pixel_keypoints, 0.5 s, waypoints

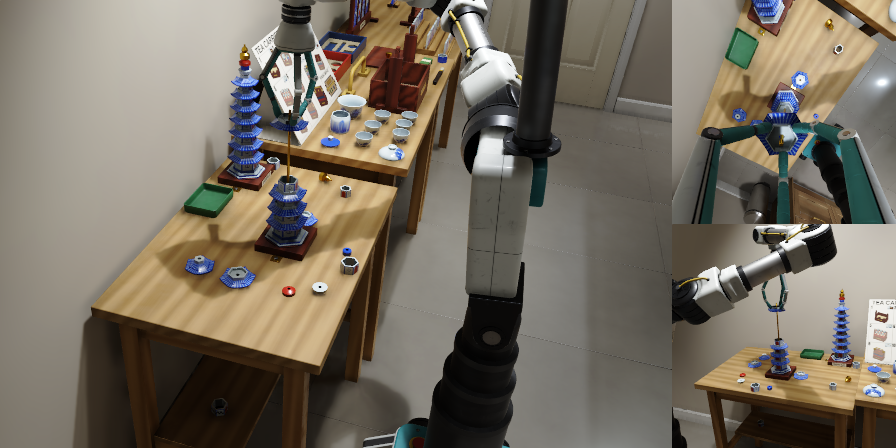R -97 -236 1501, -8 86 50, 96 21 -21, 39, tips 0 -27 200, 19 10 199, -27 14 200. Base. Camera 979, 6 -83 -55

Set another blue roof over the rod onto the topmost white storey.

R459326552445400541463406543t500510498i493494498m509491497 B500500500
